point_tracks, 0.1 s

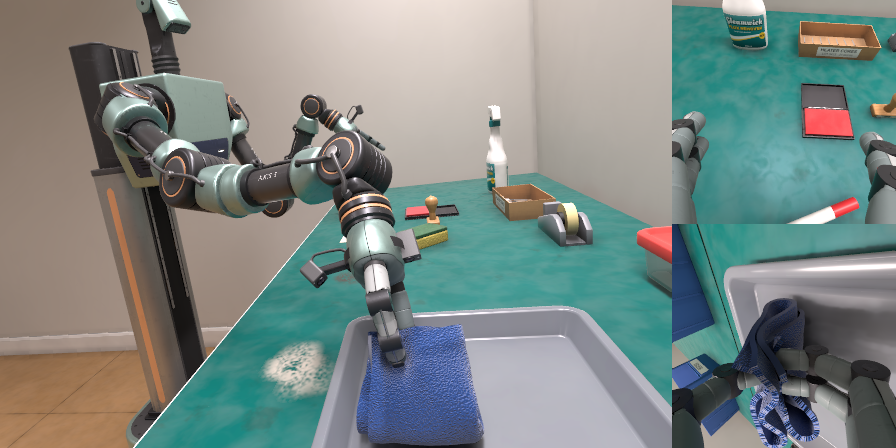R 60 132 403, 16 85 -51, 27 46 85, 5, tips 0 -20 132, 12 2 131, -12 2 132. L 124 -216 1312, 81 58 2, -16 25 -96, 126, tips 0 75 145, 12 -74 147, -12 -74 147. Camera 282, -13 -97 -22
0: (373.3, 251.4, 0.464)
1: (398.1, 363.3, 0.392)
2: (402.0, 368.2, 0.414)
3: (0.000, -0.020, 0.132)
4: (0.012, 0.002, 0.131)
5: (-0.012, 0.002, 0.132)
10: (343.9, 127.8, 1.310)
11: (374.6, 153.4, 1.242)
12: (377.9, 149.0, 1.381)
13: (0.000, 0.075, 0.145)
14: (0.012, -0.074, 0.147)
15: (-0.012, -0.074, 0.147)

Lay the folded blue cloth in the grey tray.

0: (375.4, 257.1, 0.488)
1: (399.8, 364.4, 0.421)
2: (402.7, 367.5, 0.438)
3: (0.000, -0.007, 0.124)
4: (0.012, -0.007, 0.126)
5: (-0.012, -0.006, 0.126)
10: (343.8, 127.7, 1.310)
11: (374.5, 153.3, 1.242)
12: (377.8, 149.0, 1.381)
